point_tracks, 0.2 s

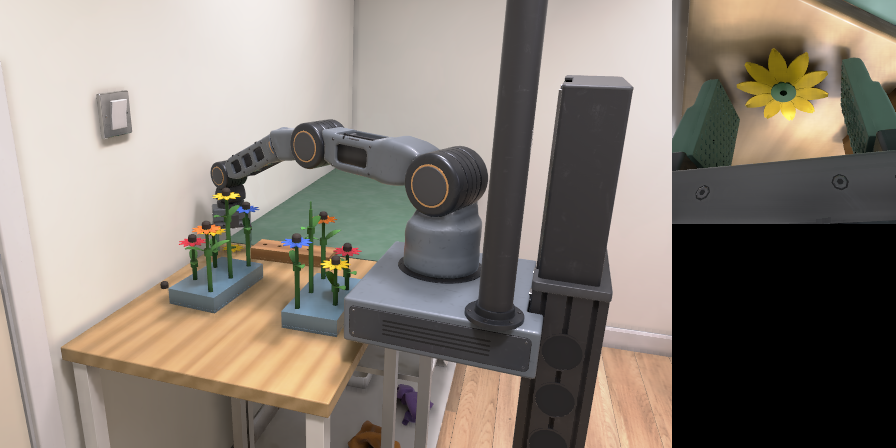R -273 50 1510, -1 95 32, 97 -7 24, 70. Base. Camera 544, 1 -95 -31
0: (229.5, 198.4, 1.472)
1: (214.6, 243.4, 1.499)
2: (248.9, 240.6, 1.520)
base: (0.000, 0.000, 0.000)

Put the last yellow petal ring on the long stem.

0: (229.7, 201.4, 1.474)
1: (214.8, 246.3, 1.501)
2: (249.0, 243.5, 1.523)
